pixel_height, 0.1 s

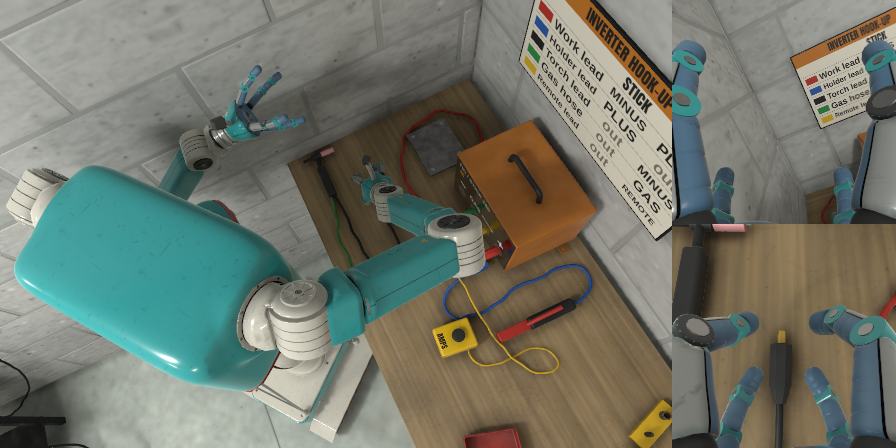R -112 1224 602, -27 71 65, 85 49 -18, 52, tips 0 -33 123, 33 0 123, 0 33 123, -33 0 123. L -250 811 599, 90 -30 31, 21 -31 -92, 126, tips 0 73 123, 73 0 123, 0 -73 123, -73 0 123. Base. Camera 1291, -16 92 36, 99 17 0

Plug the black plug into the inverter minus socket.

R370180065500500500499t500500500i500500500m500500500r500500500 L279096480500500500500
